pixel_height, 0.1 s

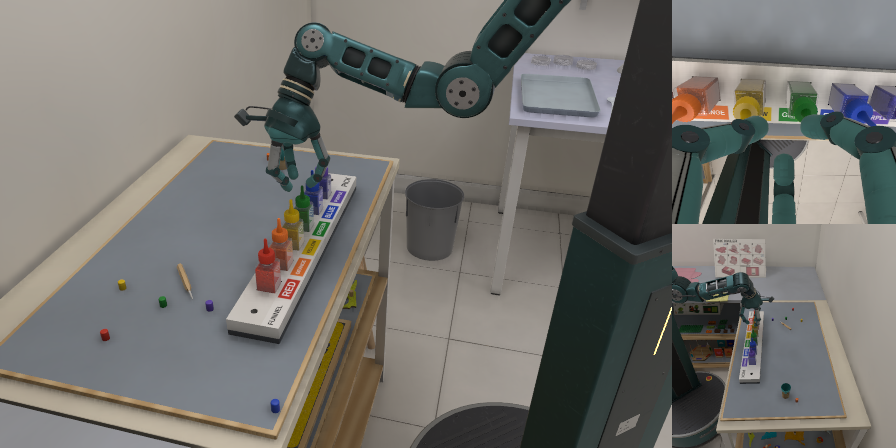R -76 540 1005, 3 100 5, 66 -6 75, 32, tips 0 -24 151, 21 12 152, -21 12 152. Base. Camera 706, 0 54 84, 100 1 0

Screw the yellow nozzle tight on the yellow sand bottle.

R291189159500443499502t500498501i501500501m500500500 B500500500
